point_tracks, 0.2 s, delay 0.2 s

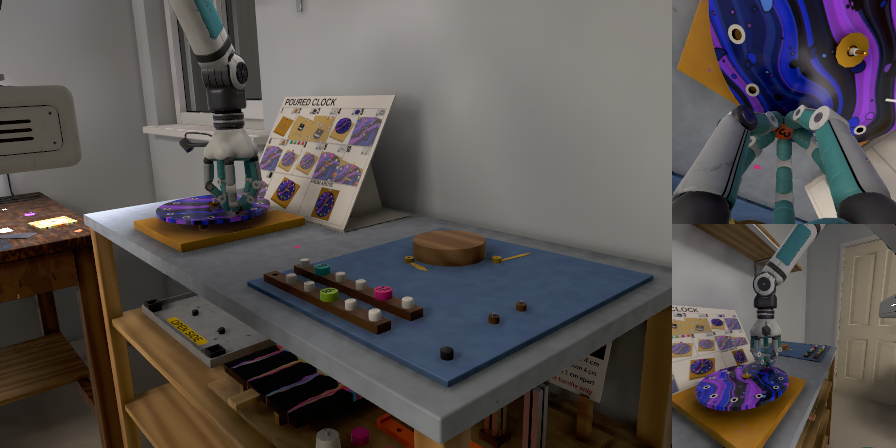R -201 -42 1132, 4 97 24, 93 -12 34, 18, tips 0 -16 146, 15 -5 146, 10 14 146, -11 15 146, -17 -5 146. Base. Camera 295, -4 -97 -24
0: (229.7, 142.1, 1.103)
1: (225.4, 203.1, 1.125)
2: (244.2, 201.0, 1.138)
3: (0.000, -0.016, 0.146)
4: (0.015, -0.005, 0.146)
5: (0.010, 0.014, 0.146)
6: (-0.011, 0.015, 0.146)
7: (-0.017, -0.005, 0.146)
base: (0.000, 0.000, 0.000)

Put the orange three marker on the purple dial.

0: (229.5, 138.8, 1.101)
1: (228.9, 199.5, 1.126)
2: (240.4, 198.2, 1.134)
3: (0.000, -0.007, 0.142)
4: (0.005, -0.001, 0.141)
5: (0.002, 0.004, 0.140)
6: (-0.004, 0.005, 0.140)
7: (-0.005, 0.000, 0.139)
